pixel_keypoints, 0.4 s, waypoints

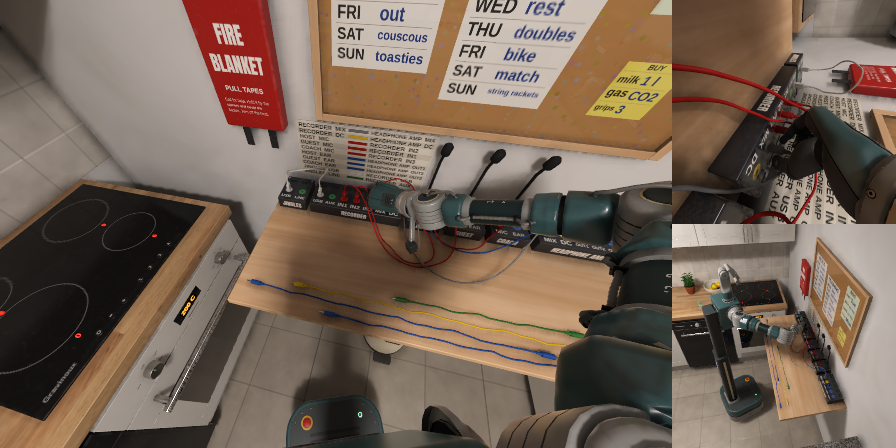R 140 -74 751, 17 -20 97, -98 -17 13, 10, tips 15 29 124, 15 64 126, 6 44 74, -10 40 66, -22 39 59. Base. Head -7 52. Camera 1537, 0 -62 -79

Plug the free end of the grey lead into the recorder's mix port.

R545470500547464501540461499t500504500i501494500m500500500r500500499l500500500 B500500500
